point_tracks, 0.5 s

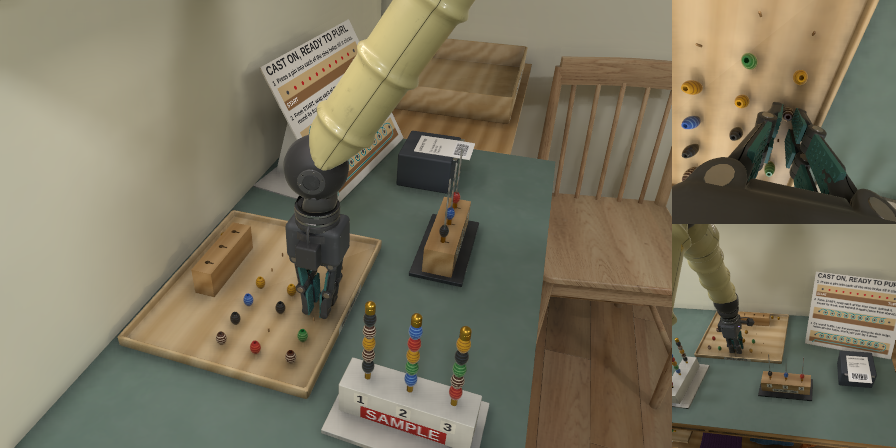R -25 114 915, 1 82 57, 94 19 -28, 15. Base. Camera 1443, 0 -82 -57
0: (317.1, 233.8, 0.847)
1: (308.3, 294.3, 0.920)
2: (329.7, 299.3, 0.911)
base: (0.000, 0.000, 0.000)

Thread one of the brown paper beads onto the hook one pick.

0: (322.3, 215.1, 0.832)
1: (314.1, 278.4, 0.905)
2: (332.1, 282.6, 0.897)
